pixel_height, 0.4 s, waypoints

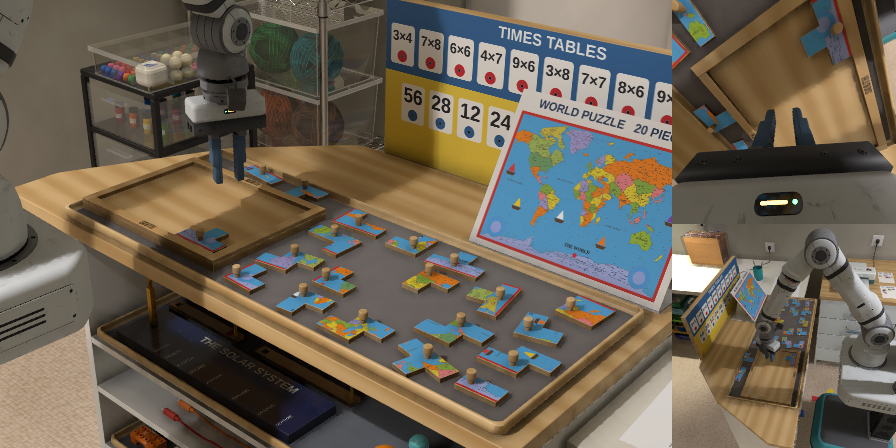R -165 589 1380, -1 100 -1, -92 -1 -38, 22. Base. Camera 667, 0 44 90, 100 0 0

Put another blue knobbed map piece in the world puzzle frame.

R261146062501537499500 B500500500
